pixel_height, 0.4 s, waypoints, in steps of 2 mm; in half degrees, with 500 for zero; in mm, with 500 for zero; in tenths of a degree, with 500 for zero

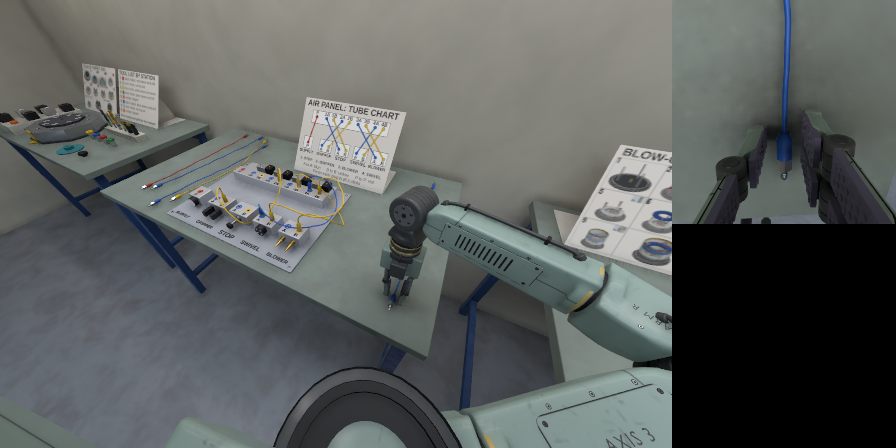R 147 509 286, 1 99 -13, 89 -7 -46, 26. Base. Camera 1353, 0 69 72, 100 0 0

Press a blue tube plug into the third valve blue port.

R393292419500500500500 B500500500
